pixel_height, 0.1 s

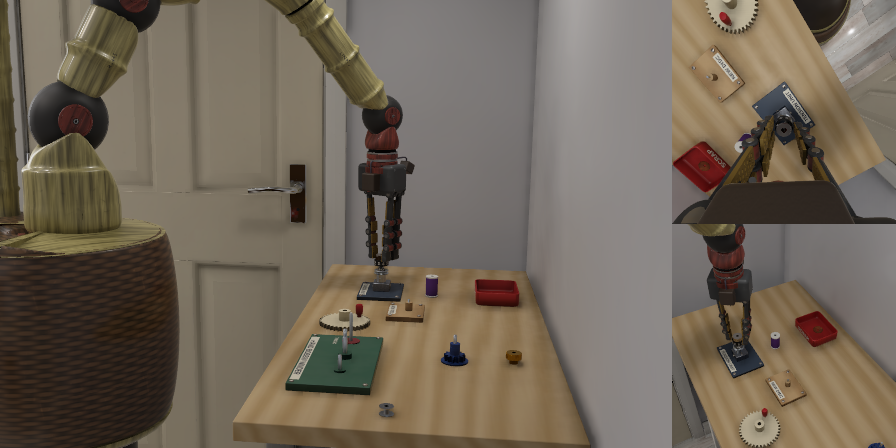R 97 359 1656, 1 100 0, -75 1 67, 32. Base. Camera 453, 0 18 98, 100 0 0

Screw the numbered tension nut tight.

R381248095500446500500 B500500500
